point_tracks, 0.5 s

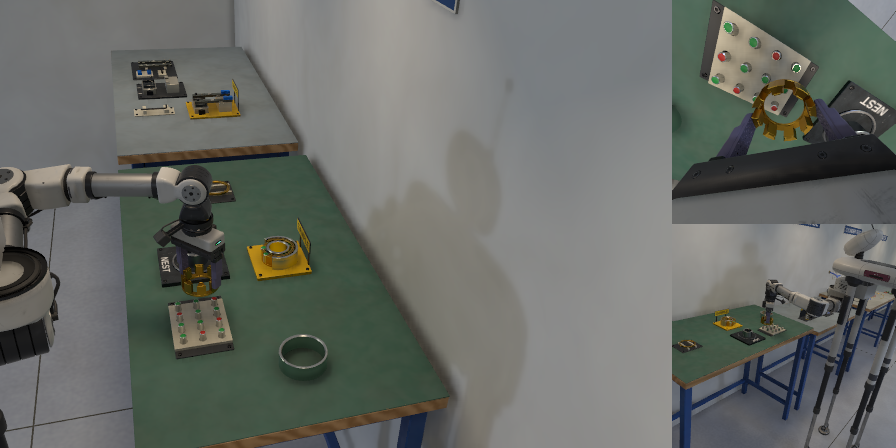R -297 112 1416, -6 85 53, -86 -31 41, 82. Base. Camera 955, 6 -85 -53
0: (196.0, 227.7, 1.353)
1: (217.2, 282.1, 1.395)
2: (181.5, 266.1, 1.437)
base: (0.000, 0.000, 0.000)

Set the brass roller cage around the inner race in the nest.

0: (191.4, 198.1, 1.453)
1: (210.1, 248.6, 1.499)
2: (179.1, 236.5, 1.534)
